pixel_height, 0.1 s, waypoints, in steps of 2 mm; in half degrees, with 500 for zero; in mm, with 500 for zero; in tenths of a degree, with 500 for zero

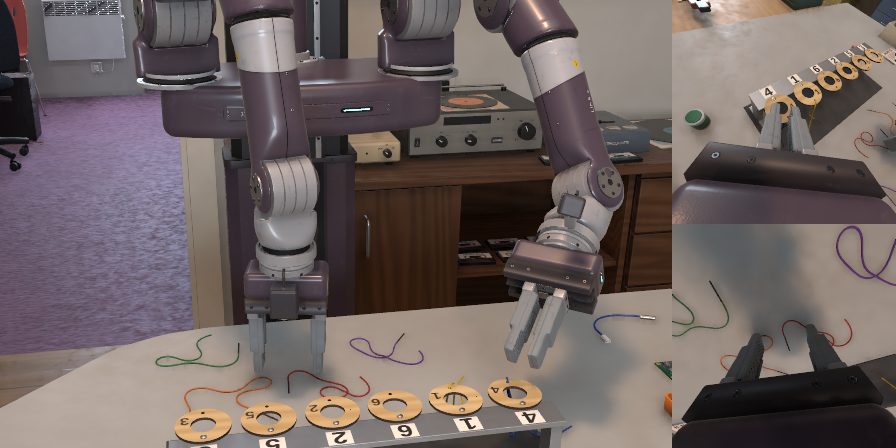R -60 495 853, -1 100 2, 100 1 -4, 60. L 195 415 733, -44 55 -71, -85 0 53, 14. Base. Camera 1303, 0 35 94, 100 0 0

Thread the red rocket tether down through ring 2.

R288360403499489500500 L524349444 B500500500
